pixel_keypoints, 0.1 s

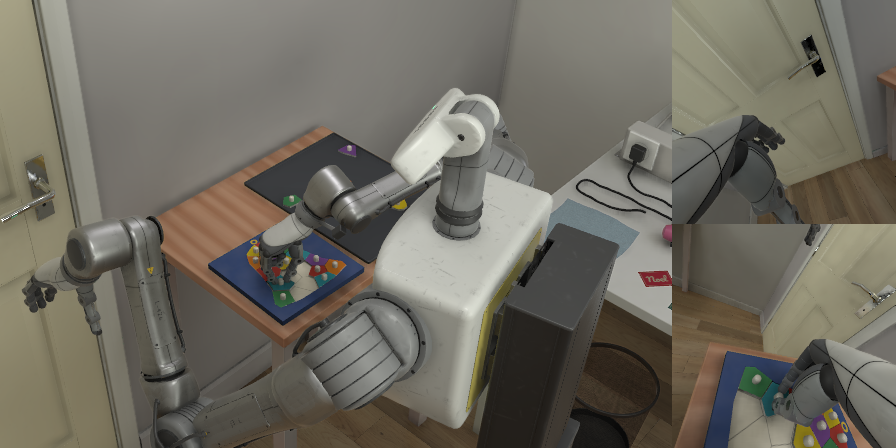R -116 113 1929, -3 78 63, -97 14 -22, 1, tips 17 39 134, 17 64 135, 7 47 77, -11 43 68. L -451 149 1564, -3 78 63, 86 34 -38, 104, tips 9 10 133, 25 -112 135, 6 -113 135, -11 -113 131. Base. Camera 1341, 3 -77 -63

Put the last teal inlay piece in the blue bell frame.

R443515500447579500441580501t500503499i500498500m500500500r500500500 L226550500264649500211609500 B500500500
